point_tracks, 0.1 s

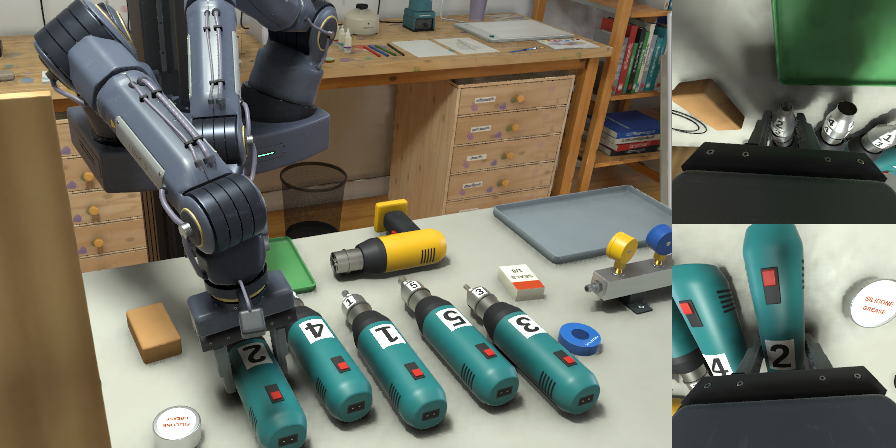R -98 177 810, 8 84 53, -92 27 -29, 55. L -141 113 911, 9 100 -1, 97 -8 23, 35. Camera 574, 4 -88 -48
0: (238.4, 291.7, 0.746)
1: (282.9, 360.1, 0.821)
2: (223.8, 380.9, 0.799)
10: (223.0, 218.2, 0.912)
11: (250.7, 304.4, 0.918)
12: (210.1, 308.9, 0.905)

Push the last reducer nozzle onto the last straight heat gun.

0: (238.3, 292.8, 0.748)
1: (277.5, 363.3, 0.820)
2: (229.9, 380.1, 0.803)
10: (222.3, 219.9, 0.908)
11: (244.5, 307.1, 0.912)
12: (214.9, 310.3, 0.903)
